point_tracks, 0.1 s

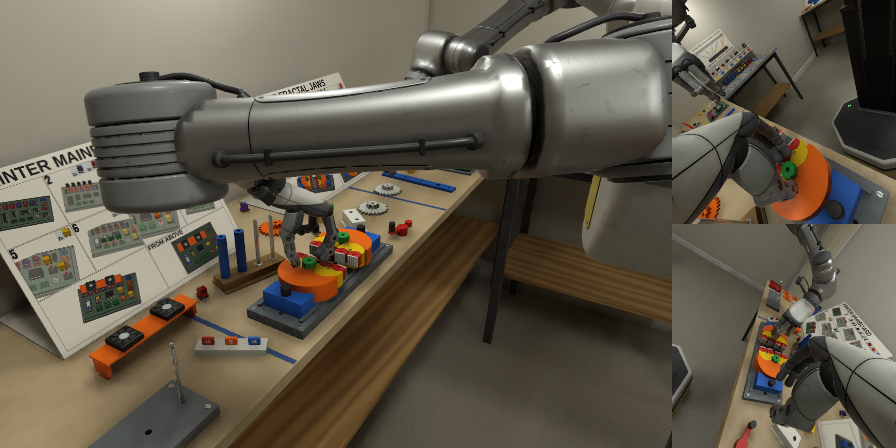R 125 -120 1014, 0 89 45, -78 28 -55, 34, tips 14 25 134, 25 76 135, 7 76 135, -11 44 71. L -47 56 881, 0 90 44, -86 22 -46, 33, tips 14 -26 134, 26 -75 135, 7 -76 135, -11 -43 71. Base. Camera 533, 0 -89 -45
0: (400.8, 103.5, 0.960)
1: (406.9, 160.3, 1.029)
2: (387.6, 166.1, 0.999)
3: (0.014, 0.025, 0.134)
4: (0.025, 0.076, 0.135)
5: (0.007, 0.076, 0.135)
6: (-0.011, 0.044, 0.071)
10: (306.7, 191.6, 0.828)
11: (294.5, 259.2, 0.868)
12: (321.4, 251.5, 0.893)
13: (0.014, -0.026, 0.134)
14: (0.026, -0.075, 0.135)
15: (0.007, -0.076, 0.135)
16: (-0.011, -0.043, 0.071)
base: (0.000, 0.000, 0.000)

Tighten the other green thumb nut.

0: (400.7, 103.8, 0.960)
1: (406.9, 160.6, 1.029)
2: (387.5, 166.4, 1.000)
3: (0.015, 0.025, 0.133)
4: (0.025, 0.076, 0.136)
5: (0.006, 0.076, 0.135)
10: (306.0, 192.3, 0.827)
11: (298.0, 262.0, 0.862)
12: (317.1, 249.5, 0.900)
13: (0.015, -0.026, 0.134)
15: (0.007, -0.075, 0.135)
16: (-0.011, -0.043, 0.070)
